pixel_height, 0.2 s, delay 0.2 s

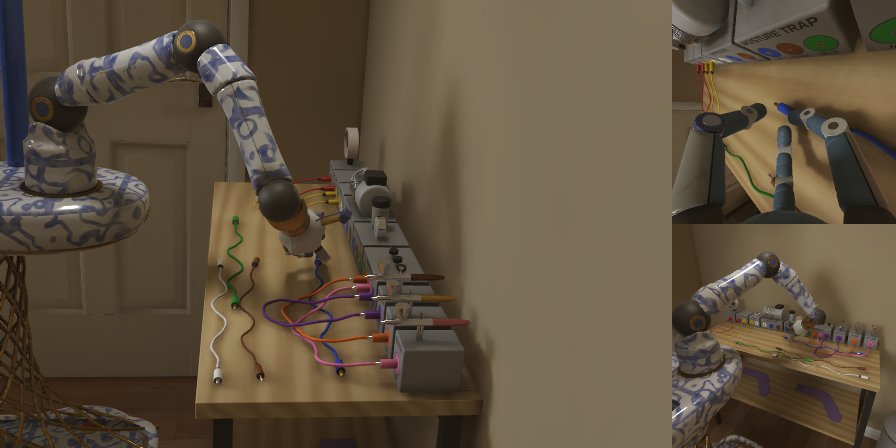R -4 615 1487, 26 64 72, -25 76 -60, 23, tips 0 -31 146, 12 7 147, -11 7 147. Base. Camera 660, 2 35 94, 100 -6 0

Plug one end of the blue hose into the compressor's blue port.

R315252041500490500501t500499500i500500500m500500500 B500500500
